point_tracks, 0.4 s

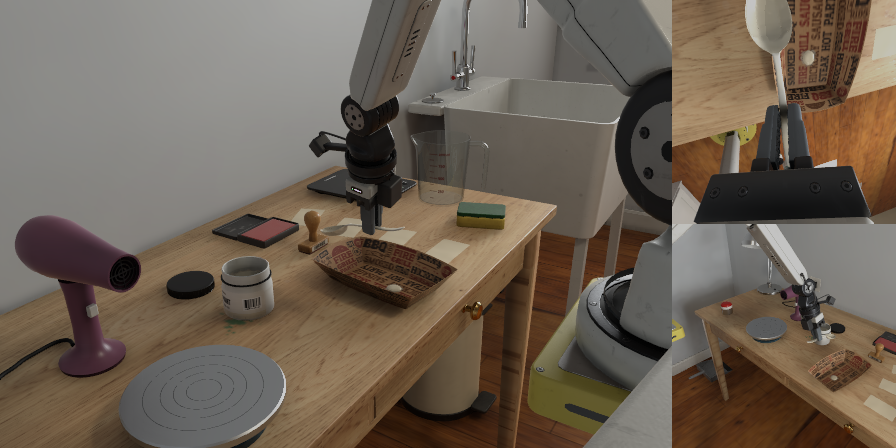R 52 -2 912, 5 76 65, 58 -55 60, 7. Camera 501, -3 -92 -38
0: (369.7, 153.2, 0.835)
1: (365.9, 226.8, 0.904)
2: (376.0, 216.7, 0.921)

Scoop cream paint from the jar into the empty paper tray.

0: (283.0, 144.5, 0.831)
1: (296.5, 223.0, 0.890)
2: (306.2, 213.8, 0.905)
